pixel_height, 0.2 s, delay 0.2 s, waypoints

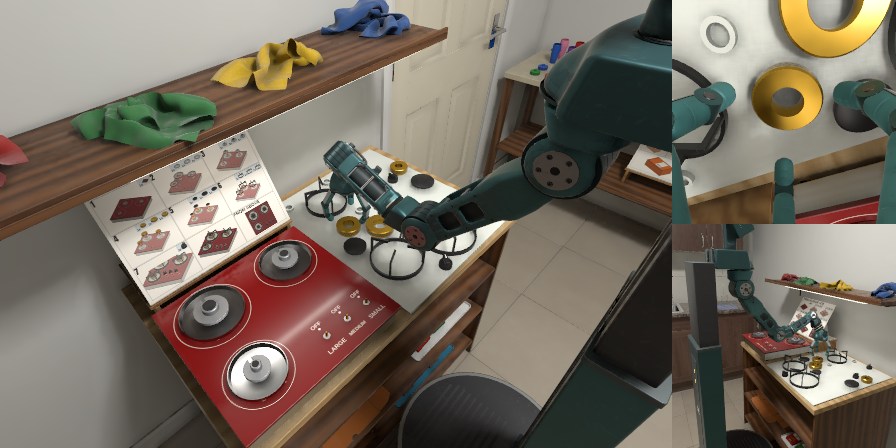R -9 761 891, -1 100 0, -19 0 -98, 87, tips 0 -51 152, 45 26 152, -45 26 152. Base. Camera 834, -4 67 74, 100 6 0

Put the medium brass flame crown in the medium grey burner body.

R347212068500501500499t500501500i500500500m500499500 B500500500
